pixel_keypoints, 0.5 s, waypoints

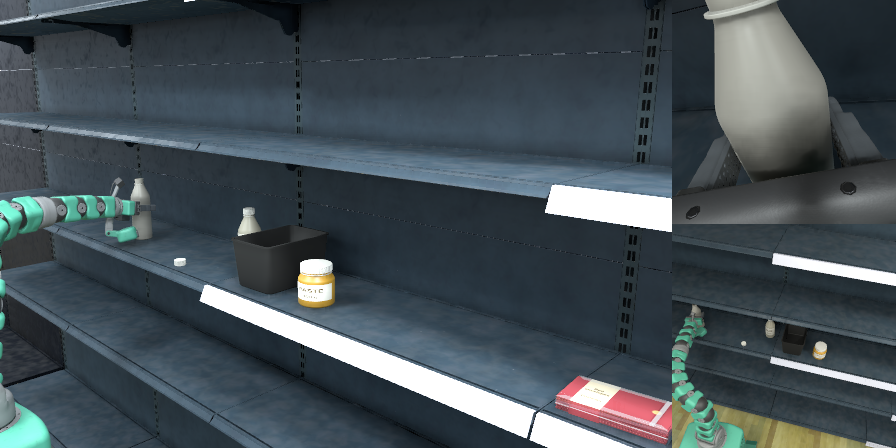R -659 -59 2259, 51 -2 86, 86 10 -51, 63. Camera 541, 0 -98 -22

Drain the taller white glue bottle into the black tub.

R282473500302472499317475501
